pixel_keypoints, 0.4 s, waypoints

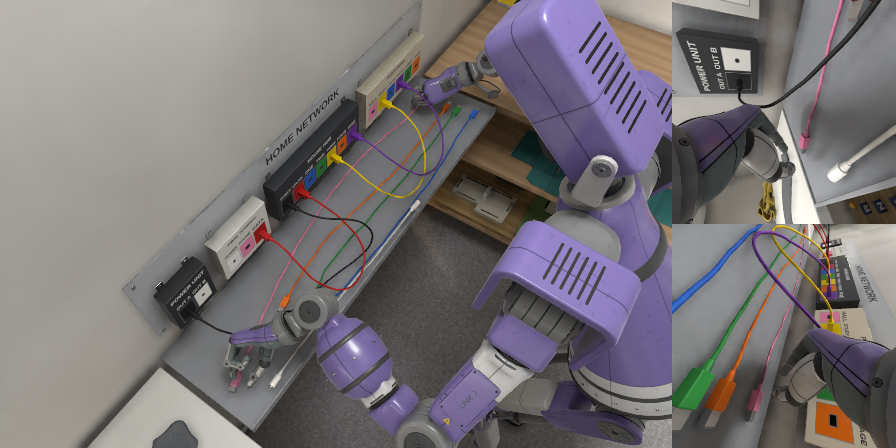R 233 -353 1490, -45 -7 89, -77 54 -34, 9, tips 15 30 124, 15 64 125, 6 43 74, -10 40 66. L -185 301 1047, -30 94 16, 91 34 -26, 8, tips 15 -30 124, 15 -64 125, 7 -43 74, -10 -40 66. Base. Camera 1077, -3 -57 -82

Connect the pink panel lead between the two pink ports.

R597301493588306498581308504t500500500i499500500m500500500r500500499 L423644500t499500500i501500500m500500500r500500500 B500500500
